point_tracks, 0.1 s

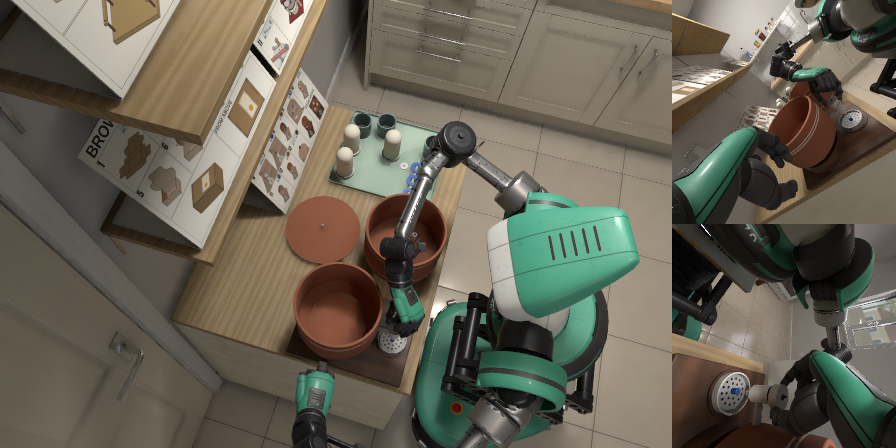R 150 254 1443, -36 68 64, 68 66 -32, 18, tips 14 24 124, 15 69 126, 6 44 66, -10 42 59, -21 41 53. L -36 355 1283, -11 15 98, -24 96 -17, 24, tips 15 -27 124, 24 -66 126, 7 -66 125, -10 -41 66, -22 -39 60. Base. Camera 1556, 0 -43 -90
0: (417.9, 296.6, 1.366)
1: (390.4, 320.4, 1.449)
2: (401.4, 331.4, 1.437)
3: (0.014, 0.024, 0.124)
4: (0.015, 0.069, 0.126)
5: (0.006, 0.044, 0.066)
6: (-0.010, 0.042, 0.059)
7: (-0.021, 0.041, 0.053)
10: (323.6, 392.0, 1.166)
11: (316.4, 394.8, 1.280)
12: (321.2, 374.7, 1.287)
13: (0.015, -0.027, 0.124)
14: (0.024, -0.066, 0.126)
15: (0.007, -0.066, 0.125)
16: (-0.010, -0.041, 0.066)
17: (-0.022, -0.039, 0.060)
base: (0.000, 0.000, 0.000)

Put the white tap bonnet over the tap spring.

0: (417.8, 298.0, 1.366)
1: (392.5, 323.9, 1.446)
2: (399.0, 330.4, 1.439)
3: (0.015, 0.033, 0.122)
4: (0.016, 0.060, 0.124)
5: (0.006, 0.044, 0.065)
6: (-0.010, 0.043, 0.058)
7: (-0.021, 0.041, 0.052)
10: (323.4, 392.1, 1.166)
11: (316.2, 395.0, 1.280)
12: (321.1, 374.6, 1.287)
14: (0.024, -0.067, 0.126)
15: (0.007, -0.067, 0.125)
17: (-0.021, -0.039, 0.060)
